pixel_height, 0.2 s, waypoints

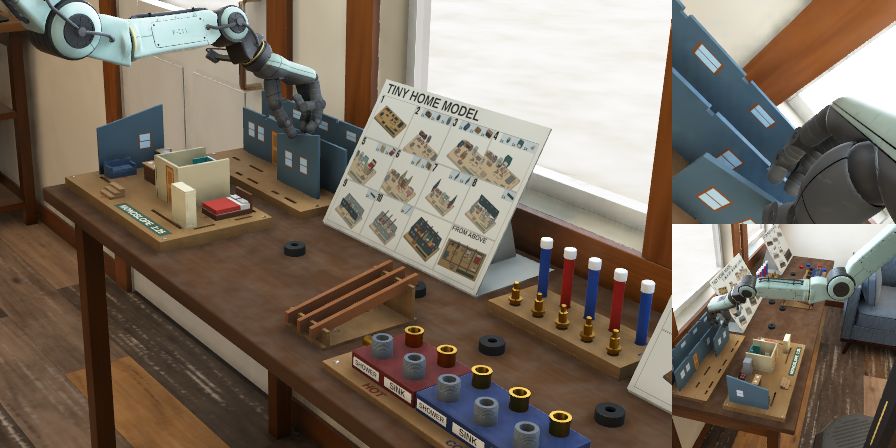R -66 588 2093, 22 97 -10, 79 -12 60, 18, tips 19 38 149, 30 74 150, 8 75 150, -13 48 80. Base. Camera 721, 1 36 93, 100 -2 0

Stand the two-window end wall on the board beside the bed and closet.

R298137109500501500499t500500500i500499500m500500500r500500500 B500500500
